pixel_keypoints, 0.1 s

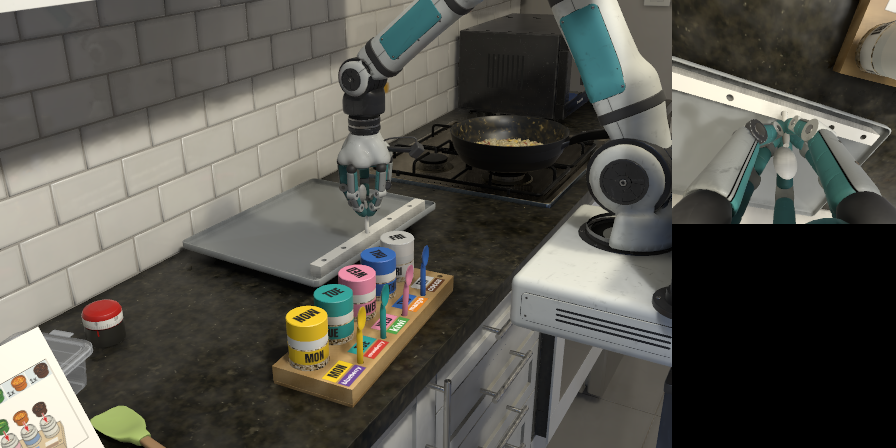R 58 -33 1407, 4 92 38, -94 16 -29, 5, tips 0 -8 147, 10 -3 148, 8 10 147, -5 10 148, -8 -2 150. Base. Camera 616, -4 -92 -38

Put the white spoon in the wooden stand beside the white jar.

R532368487538458486528460489t500508496i488503493m494491494r507489493l514504492 B500500500
